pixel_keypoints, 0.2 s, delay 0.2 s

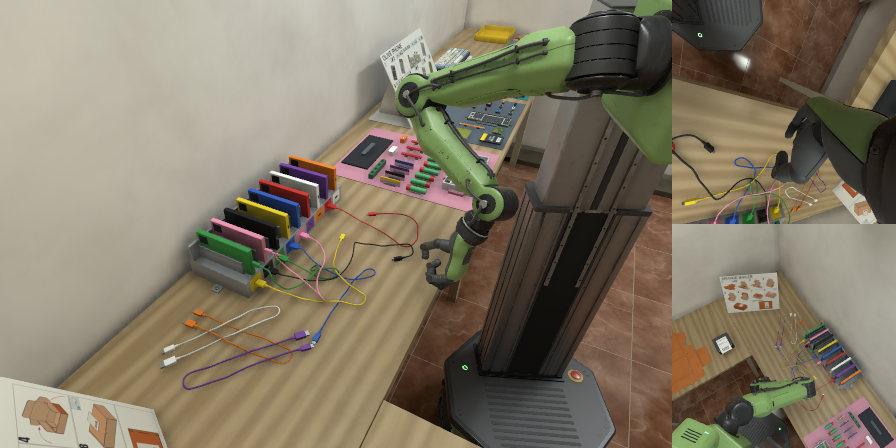R 193 93 959, -73 16 67, 20 98 -1, 13, tips 17 27 107, 17 67 108, 6 43 74, -10 40 66. Base. Camera 789, -2 -78 -63

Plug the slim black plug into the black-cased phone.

R634542548580546520583561529t500500500i500500500m499500500r500500500 B500500500
